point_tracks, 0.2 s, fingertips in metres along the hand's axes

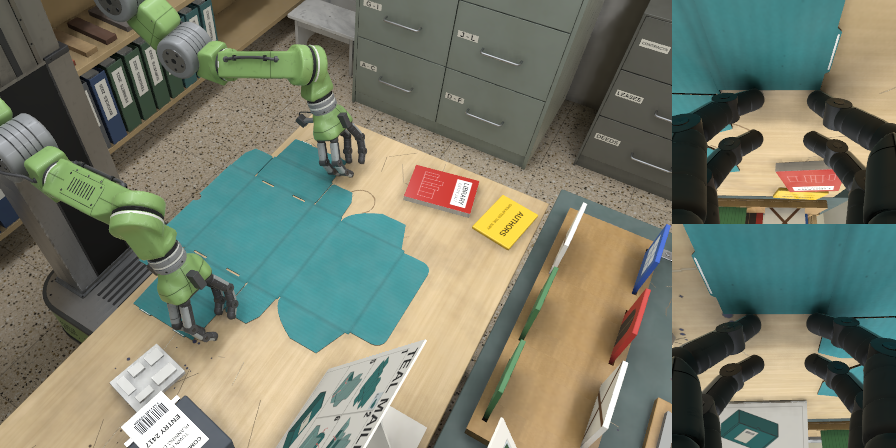R -221 178 1030, 36 75 55, 53 -65 54, 33, tips 18 -24 146, 18 25 146, -18 25 147, -18 -25 146. L 29 -135 1291, 36 75 55, 52 -65 55, 31, tips 18 25 146, 18 -23 146, -18 -25 146, -18 25 146. Base. Camera 934, 1 -64 -77
0: (179.8, 274.3, 0.964)
1: (204.2, 331.6, 1.016)
2: (223.0, 309.7, 1.044)
3 thumb: (0.018, -0.024, 0.146)
4 index: (0.018, 0.025, 0.146)
5 middle: (-0.018, 0.025, 0.147)
6 ring: (-0.018, -0.025, 0.146)
10: (328.6, 119.2, 1.224)
11: (353.4, 157.4, 1.305)
12: (342.0, 170.9, 1.277)
13 thumb: (0.018, 0.025, 0.146)
14 index: (0.018, -0.023, 0.146)
15 middle: (-0.018, -0.025, 0.146)
16 ring: (-0.018, 0.025, 0.146)
base: (0.000, 0.000, 0.000)

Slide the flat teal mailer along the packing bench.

0: (165.6, 266.5, 0.981)
1: (188.4, 323.4, 1.034)
2: (208.7, 300.6, 1.065)
3 thumb: (0.019, -0.025, 0.147)
4 index: (0.018, 0.028, 0.148)
6 ring: (-0.018, -0.025, 0.147)
10: (315.0, 114.9, 1.242)
11: (339.9, 152.2, 1.325)
12: (327.4, 166.4, 1.295)
13 thumb: (0.018, 0.025, 0.147)
14 index: (0.018, -0.025, 0.147)
15 middle: (-0.018, -0.025, 0.147)
